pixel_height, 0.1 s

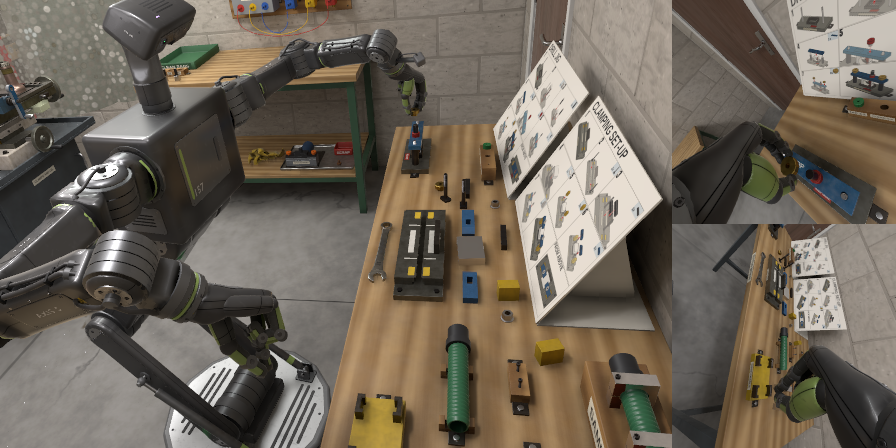R -150 502 464, 27 91 -30, 68 4 73, 0, tips 14 37 123, 19 48 125, 6 44 68, -10 41 60, -22 40 55. L 153 549 1398, -1 100 0, -68 -1 -73, 22, tips 15 -28 124, 25 -65 125, 7 -64 125, -10 -42 56, -22 -42 51. Base. Camera 703, -6 54 84, 99 12 0

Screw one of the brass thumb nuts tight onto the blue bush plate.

R264362201500500500500t501503499i499502500m500500500r500500500l501500501 L415102150501484499485t502480494i498511497m500509497r500500500l501501501 B500500500
